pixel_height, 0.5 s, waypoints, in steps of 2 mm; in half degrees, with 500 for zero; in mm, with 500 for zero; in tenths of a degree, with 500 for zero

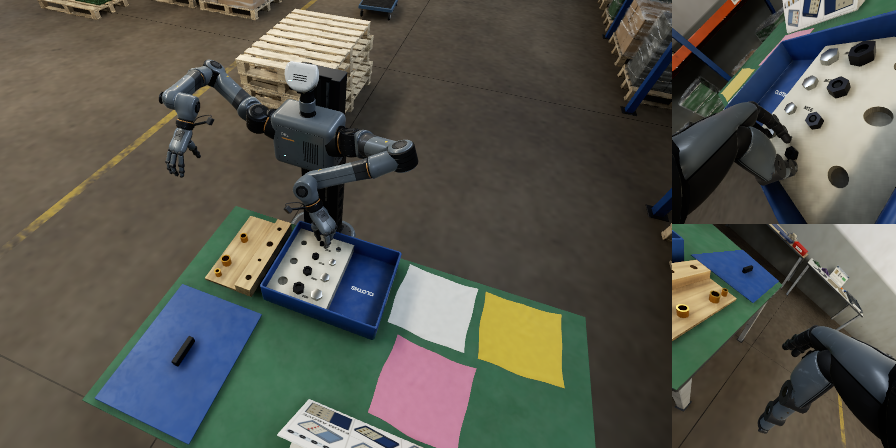R -542 926 1091, 0 100 0, -38 0 -92, 96, tips 17 -13 122, 29 106 123, 6 107 125, -18 107 121. L -17 1074 842, 0 100 0, -73 0 68, 15, tips 16 -25 123, 25 -68 125, 6 -44 65, -13 -42 58. Base. Camera 1985, 2 76 65, 100 -3 0

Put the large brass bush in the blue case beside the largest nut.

R188163530 L320233477500500500513t500509500i501492501m500500510r500502509 B500500500
